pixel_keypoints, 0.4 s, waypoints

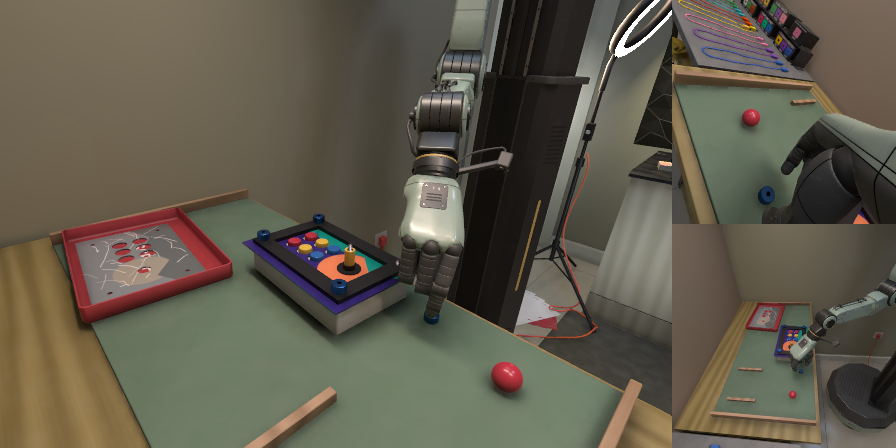R 140 99 539, -2 91 41, -26 39 -88, 28, tips 19 23 149, 20 89 150, 8 52 90, -13 48 80. Base. Camera 1166, 3 -91 -41

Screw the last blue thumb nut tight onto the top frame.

R607511517596610509595634523t500506500i500494500m500500500r500500500 B500500500
